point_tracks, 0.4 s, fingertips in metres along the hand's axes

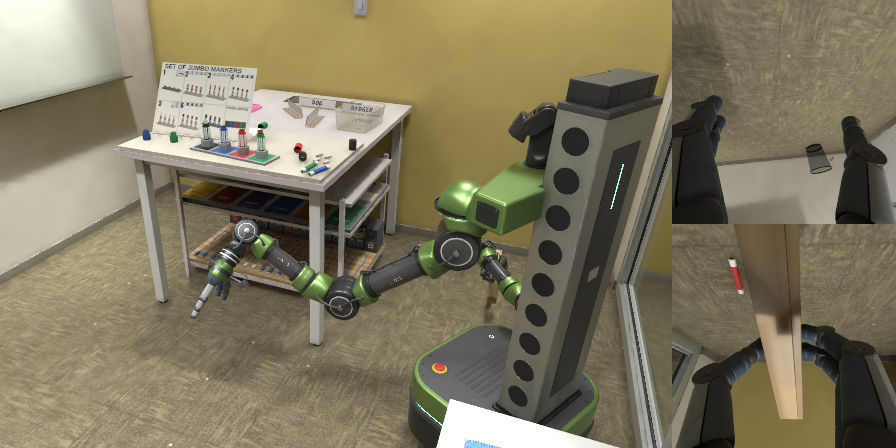R 659 221 2208, 20 54 82, -95 -11 30, 30, tips 0 -24 144, 12 23 146, -12 23 146. L -373 234 1563, -39 84 37, -32 26 -91, 126, tips 0 76 146, 12 -74 147, -12 -74 146. Base. Camera 1437, 2 -89 -45
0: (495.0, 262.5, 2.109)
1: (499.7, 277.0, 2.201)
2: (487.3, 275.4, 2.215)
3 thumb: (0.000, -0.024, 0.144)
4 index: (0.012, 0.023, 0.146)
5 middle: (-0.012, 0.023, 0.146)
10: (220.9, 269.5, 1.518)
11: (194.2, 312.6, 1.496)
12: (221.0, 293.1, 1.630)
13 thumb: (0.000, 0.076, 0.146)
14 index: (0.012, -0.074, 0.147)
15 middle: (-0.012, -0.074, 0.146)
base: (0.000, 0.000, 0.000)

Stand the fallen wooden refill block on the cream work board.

0: (484.7, 277.5, 2.081)
1: (480.4, 292.0, 2.180)
2: (473.7, 286.4, 2.192)
3 thumb: (0.000, 0.009, 0.129)
4 index: (0.012, -0.005, 0.134)
5 middle: (-0.012, -0.005, 0.134)
10: (248.5, 310.3, 1.594)
11: (228.2, 354.7, 1.563)
12: (232.9, 326.5, 1.697)
13 thumb: (0.000, 0.075, 0.146)
15 middle: (-0.012, -0.074, 0.147)
